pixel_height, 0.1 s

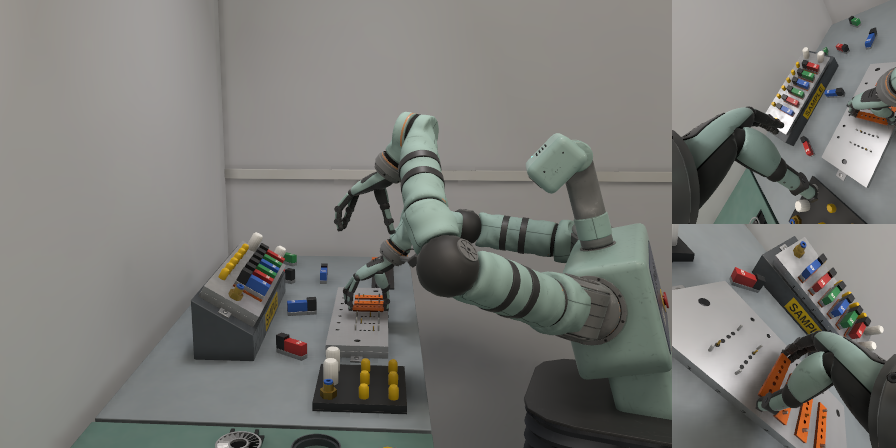R 69 497 1362, 0 100 0, -100 0 8, 63, tips 13 2 105, 18 77 105, 3 78 106. L 57 283 1206, 0 100 0, 91 0 -42, 81, tips 13 10 103, 18 -89 104, 3 -90 105. Base. Camera 549, 0 22 97, 100 0 0

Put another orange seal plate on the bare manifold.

R367307047503500499485t500516500i500490501m500494500 L366226266500500500500
